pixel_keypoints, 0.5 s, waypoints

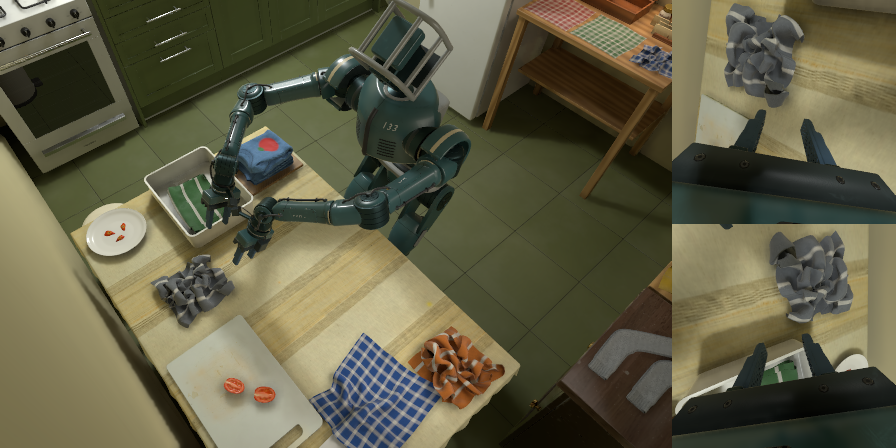R -377 -6 1566, -26 80 55, -70 24 -68, 50. L -281 101 1505, -43 67 61, 61 -28 74, 50. Base. Camera 2180, 1 -58 -82

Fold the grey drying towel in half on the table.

R389465502389508499371514497 L420527505412562500395571498
